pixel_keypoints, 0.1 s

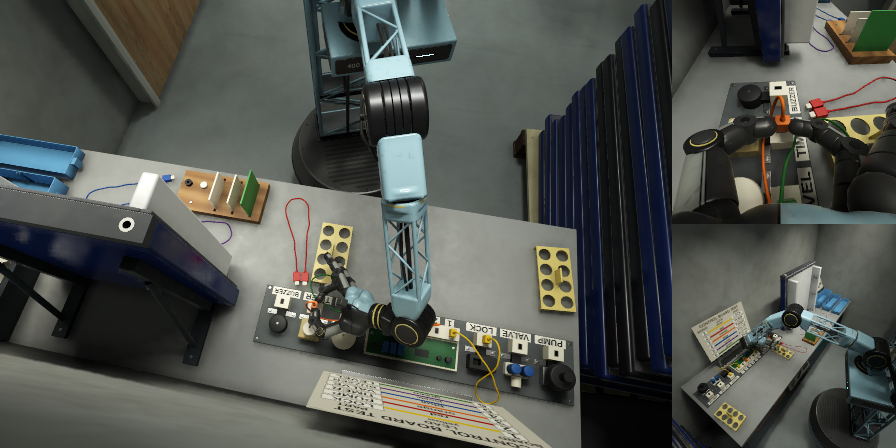R -55 212 1068, -83 -4 56, 29 -88 37, 13, tips 0 -21 157, 30 126 155, 0 15 159, -30 126 155. Base. Camera 1140, -3 -37 -93

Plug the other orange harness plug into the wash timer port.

R517629507477624509479613504t500518489i500500500m500472482 B500500500
